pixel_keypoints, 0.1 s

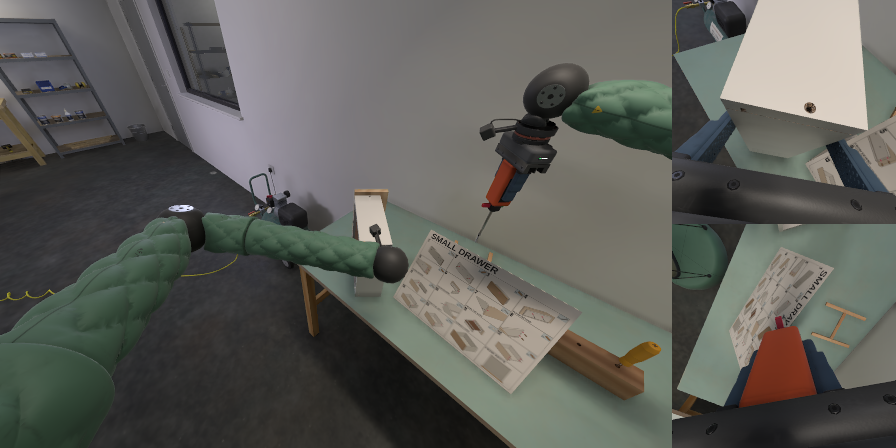R 400 -81 565, 1 76 65, 0 -65 76, 42. L 124 104 761, 0 5 100, 100 -1 0, 100. Base. Camera 802, 0 -78 -62

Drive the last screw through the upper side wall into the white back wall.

R662372510646455517636437502 L544552499554546499521547499 B500500500
